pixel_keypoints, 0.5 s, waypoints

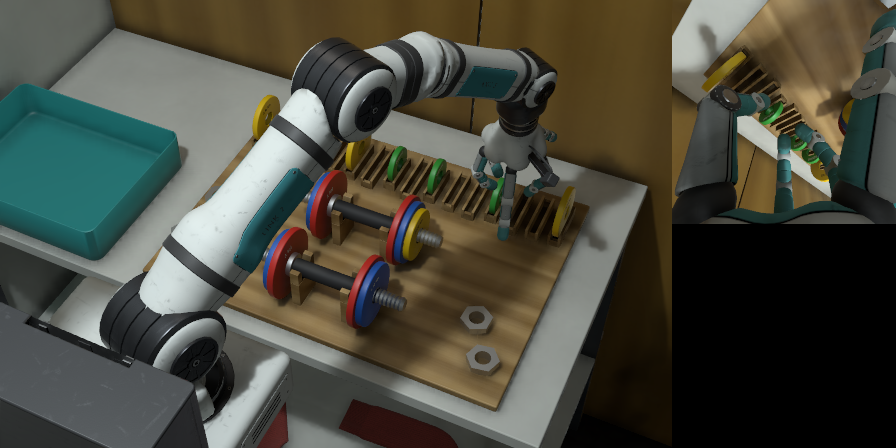R 285 -71 1696, 2 57 82, -89 -36 27, 41, tips 0 -39 146, 112 -37 130, 13 18 146, -14 19 146, -112 -36 129. Base. Camera 1354, -3 -69 -73

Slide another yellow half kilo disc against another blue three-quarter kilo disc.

R731369514740439514712426514t500512501i500500499m498498501r502497501l499500500 B500500500
